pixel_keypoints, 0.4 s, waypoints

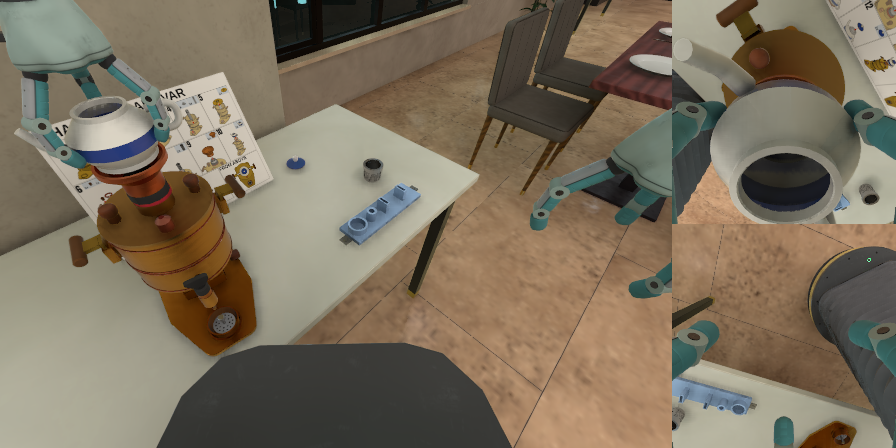R 302 16 341, 0 67 74, -82 42 -38, 108, tips 0 -62 147, 54 31 147, -54 31 147. L -292 -118 396, 0 67 74, -60 -59 54, 96, tips 0 57 147, 48 -27 146, -49 -28 147. Base. Camera 570, 0 -67 -74

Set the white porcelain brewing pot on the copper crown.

R854383498790484500732560496t500500500i501500500m500500500 L221222519275349505291400527t500477497i471517494m530518494 B500500500
